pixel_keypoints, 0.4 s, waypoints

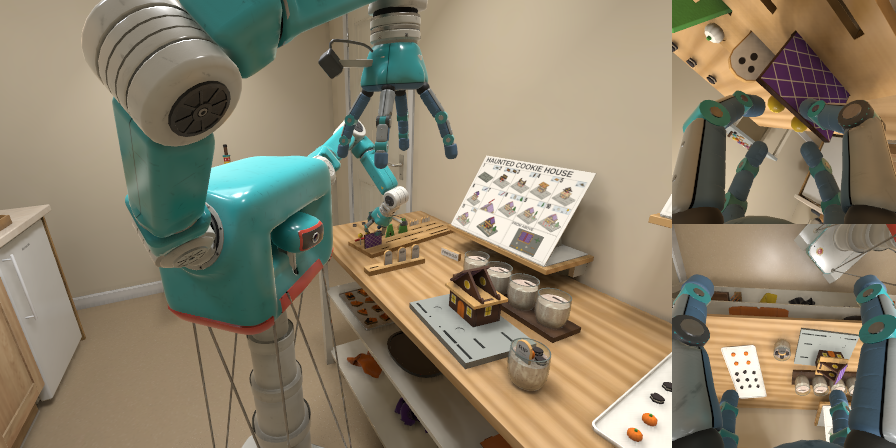R 78 -99 467, 5 94 33, 35 -33 88, 126, tips 0 -73 123, 72 0 123, 0 72 123, -72 0 123. L 153 17 1426, -29 52 80, 42 82 -38, 42, tips 0 26 123, 29 0 124, 0 -29 124, -30 0 123. Base. Camera 598, -5 -94 -33

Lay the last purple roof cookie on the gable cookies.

R557241500544402500567378500 L548481500541517497532492503t500500500i517500501m500479502r481500501
